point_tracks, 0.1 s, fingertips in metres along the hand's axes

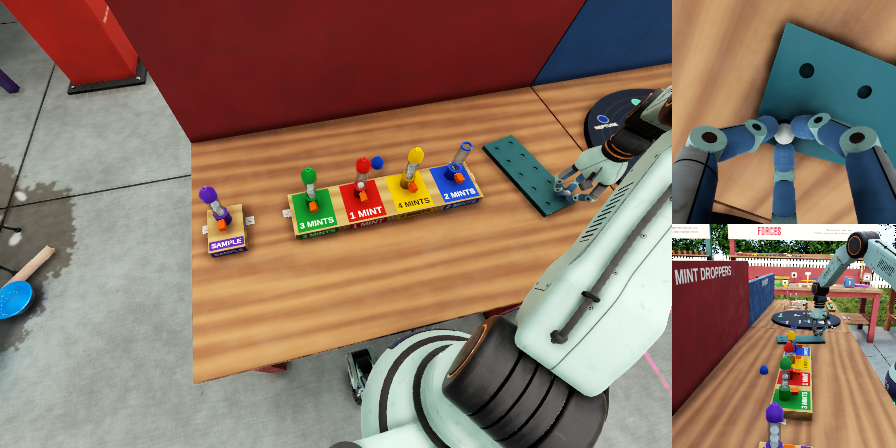R 606 -83 778, 0 48 88, -25 -85 46, 14, tips 0 -14 146, 13 8 146, -13 8 146. Base. Head -14 62. Camera 685, 0 -47 -88
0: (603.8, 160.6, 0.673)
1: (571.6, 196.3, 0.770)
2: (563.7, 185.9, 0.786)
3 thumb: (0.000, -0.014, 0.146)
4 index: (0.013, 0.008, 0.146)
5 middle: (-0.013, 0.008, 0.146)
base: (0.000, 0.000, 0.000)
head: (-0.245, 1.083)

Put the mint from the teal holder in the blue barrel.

0: (605.4, 158.5, 0.666)
1: (571.0, 192.6, 0.767)
2: (566.3, 186.5, 0.776)
3 thumb: (0.000, -0.011, 0.146)
4 index: (0.010, 0.006, 0.145)
5 middle: (-0.010, 0.006, 0.145)
head: (-0.242, 1.083)
